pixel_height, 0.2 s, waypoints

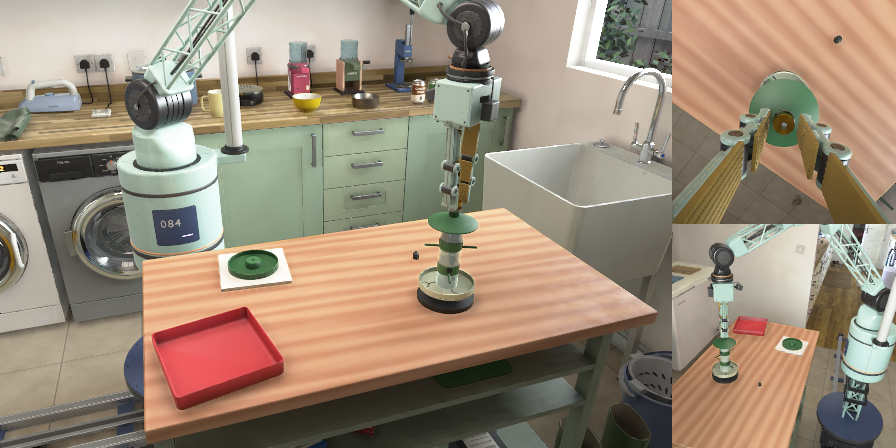R 257 440 1049, 0 100 0, 66 0 75, 37. Camera 703, 0 44 90, 100 0 0

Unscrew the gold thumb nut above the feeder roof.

R455193263500526500500
